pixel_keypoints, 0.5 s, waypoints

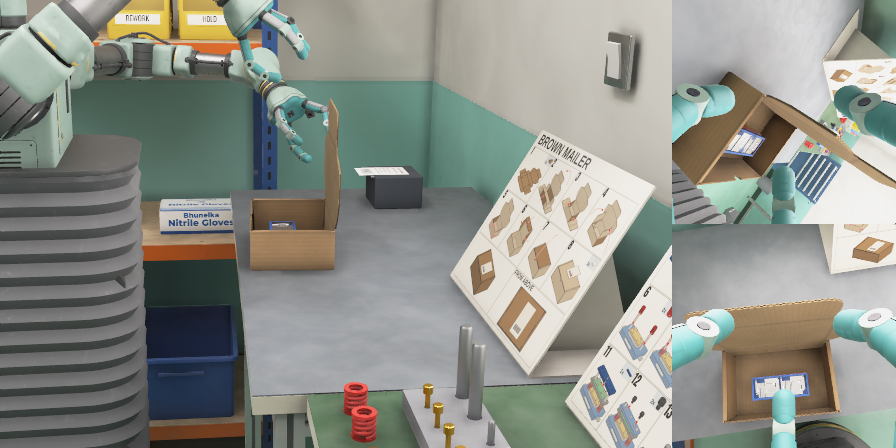R -78 -297 1684, 69 69 21, -37 59 -71, 73, tips 0 -45 146, 38 22 146, -39 22 147. L -52 -172 1987, 51 74 -44, 84 -55 4, 73, tips 0 45 146, 39 -22 146, -39 -23 146. Base. Camera 1288, 2 -96 -27

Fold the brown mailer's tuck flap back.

R453201518509250519497284520t500500500i500500500m500500500 L473323504521358502483399503t500501500i500500500m500500500 B500500500
